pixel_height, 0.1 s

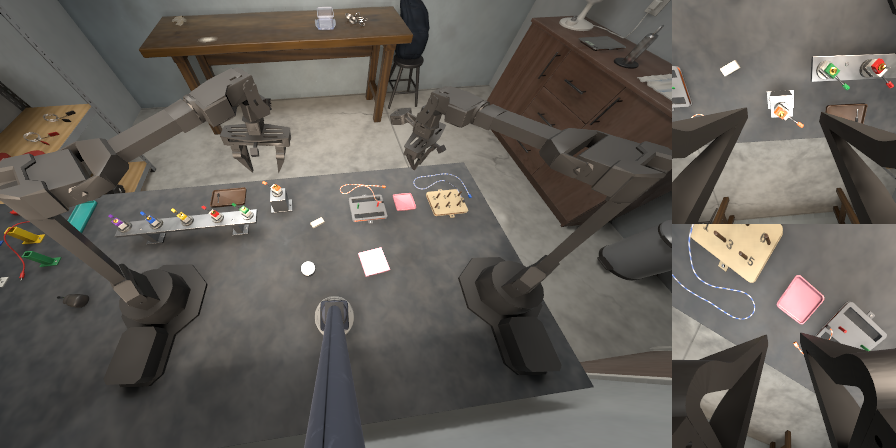R 248 497 516, 3 100 1, -68 2 -73, 30. L -186 428 430, -5 100 -7, -100 -5 -2, 66. Camera 653, 0 86 51, 100 0 0

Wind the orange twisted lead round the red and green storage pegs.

R402168113500469500501 L242167229503500496500
